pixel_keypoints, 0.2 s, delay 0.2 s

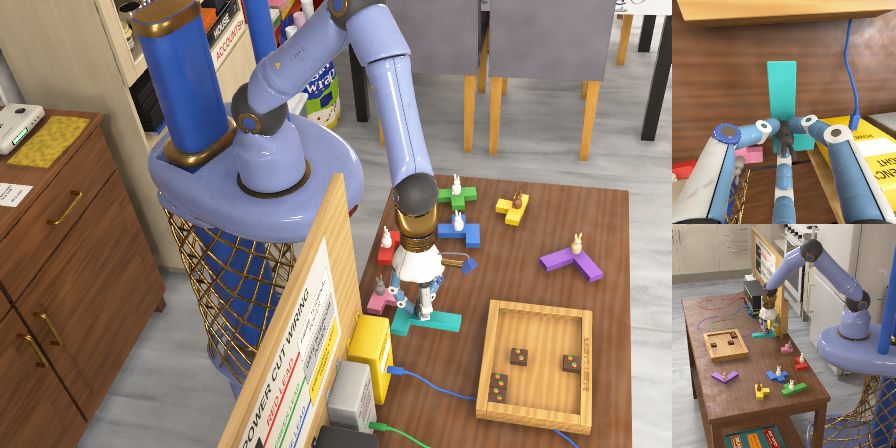R 154 154 1341, 9 82 57, -76 43 -49, 13, tips 0 -14 145, 13 7 145, -13 8 145. Base. Camera 1122, -11 -73 -68

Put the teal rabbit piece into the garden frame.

R634536488641604492625623486t500527481i466481470m535480469
